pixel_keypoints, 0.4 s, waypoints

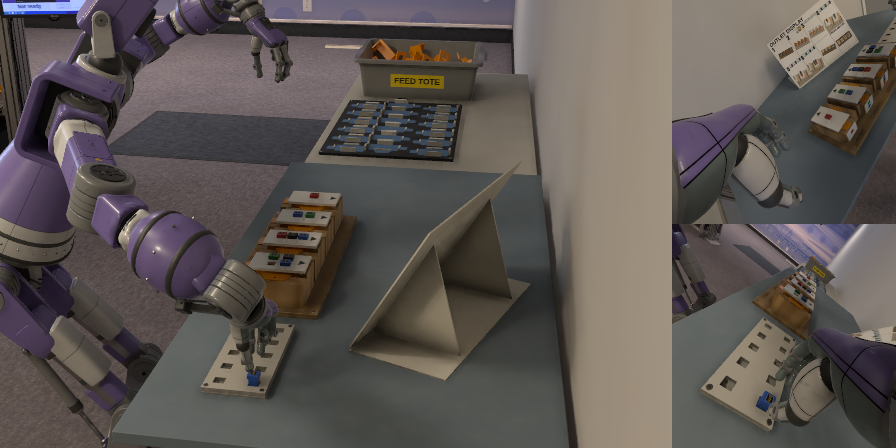R -137 215 1473, 2 88 48, 17 -48 86, 27, tips 15 26 124, 23 68 125, 6 68 125, -10 40 66. L -163 -368 2212, 0 92 39, -81 -23 54, 48, tips 15 -15 125, 24 -78 125, 6 -79 125, -10 -40 67. Base. Camera 843, 0 -92 -39

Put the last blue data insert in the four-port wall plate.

R413628512414730513420706510t500504499i500499500m500499500r500500500 L432203500422273501445279499t500500500i500500500r500500500 B500500500
